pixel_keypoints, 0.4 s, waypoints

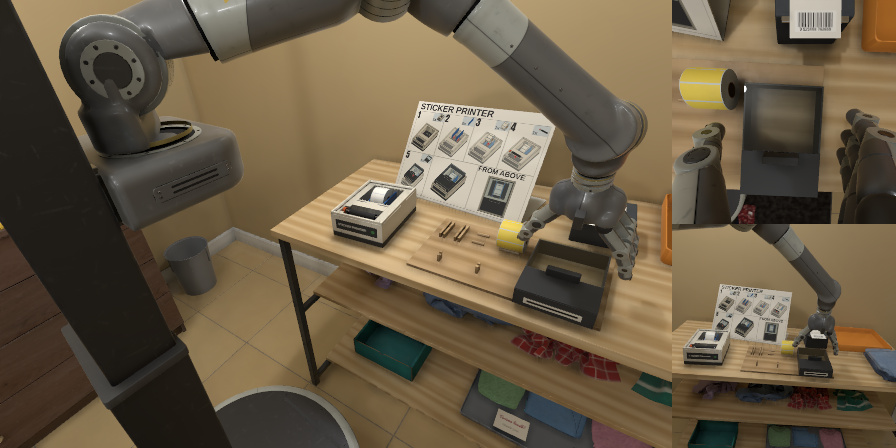R 481 43 734, 29 66 70, 79 25 -56, 152, tips 0 -93 176, 30 90 178, 0 90 178, -30 91 178. Base. Camera 572, -11 -85 -52

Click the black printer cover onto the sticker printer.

R740486492684529493782567490t500500500i500500500m500500500r500500500 B500500500
